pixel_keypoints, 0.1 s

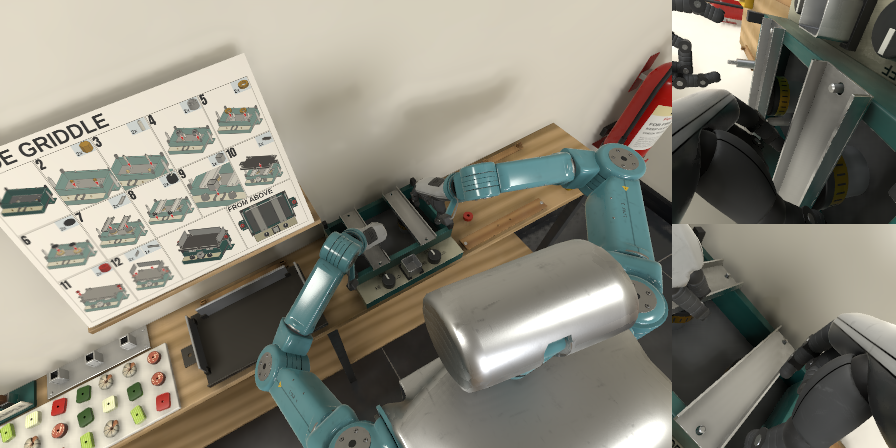R 232 -34 935, 12 55 83, -60 -63 50, 38, tips 15 10 124, 15 82 125, 6 43 74. L 77 34 985, -16 4 99, -88 44 -16, 42, tips 15 -7 124, 15 -86 125, 6 -43 69. Base. Camera 912, -12 -55 -83

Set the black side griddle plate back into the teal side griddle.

R594433500597489500581469500t500500500i500501500m500500500 L539517500516526499538509501t500500500i500499500m500499503 B500500500
